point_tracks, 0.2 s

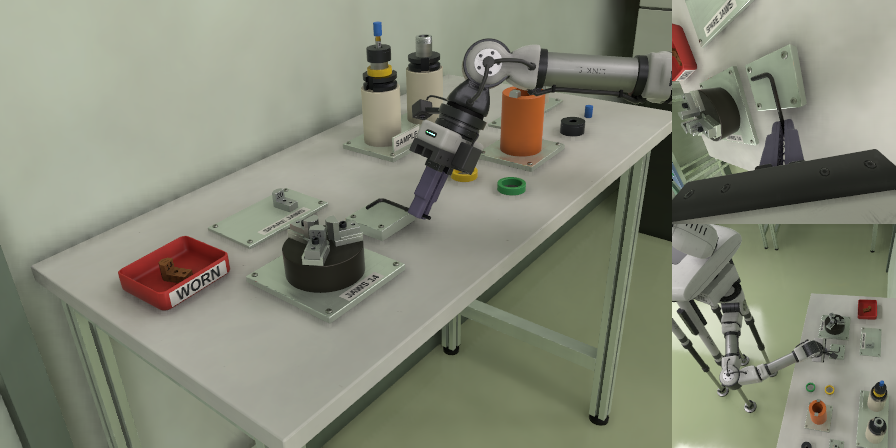R 122 -22 995, -39 90 19, 61 11 78, 4. Base. Camera 503, -8 -87 -48
0: (453.9, 132.0, 0.972)
1: (414.6, 207.0, 0.985)
2: (423.1, 209.1, 1.004)
base: (0.000, 0.000, 0.000)

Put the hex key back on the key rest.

0: (453.8, 138.5, 0.978)
1: (415.5, 213.2, 0.992)
2: (422.5, 214.9, 1.007)
